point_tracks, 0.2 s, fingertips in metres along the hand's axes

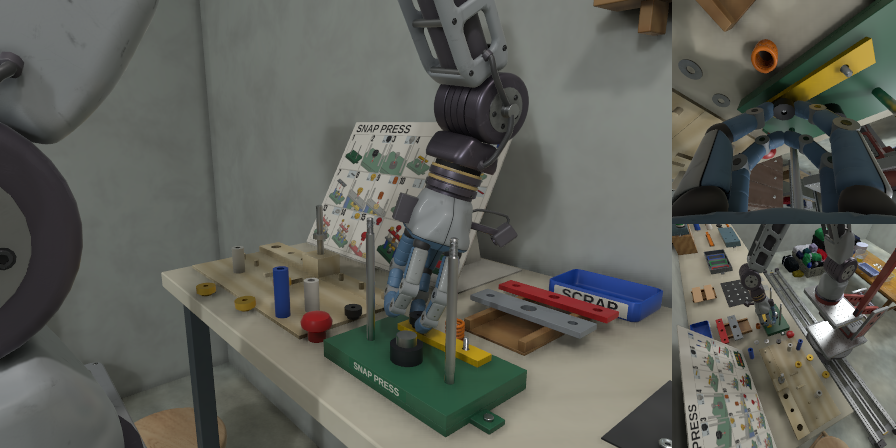R 86 105 577, -29 94 19, 3 21 -98, 17, tips 18 -16 146, 18 17 147, -18 5 142, -18 -5 142. Camera 1104, -2 -97 -22
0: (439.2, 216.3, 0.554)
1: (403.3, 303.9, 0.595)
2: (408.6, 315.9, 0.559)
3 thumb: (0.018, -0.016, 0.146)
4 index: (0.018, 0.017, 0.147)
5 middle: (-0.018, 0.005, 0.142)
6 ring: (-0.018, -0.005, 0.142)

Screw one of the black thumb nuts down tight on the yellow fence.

0: (439.1, 217.5, 0.547)
1: (409.1, 304.0, 0.595)
2: (403.0, 309.9, 0.575)
3 thumb: (0.018, 0.005, 0.137)
4 index: (0.018, -0.014, 0.131)
5 middle: (-0.018, -0.011, 0.133)
6 ring: (-0.018, 0.011, 0.133)
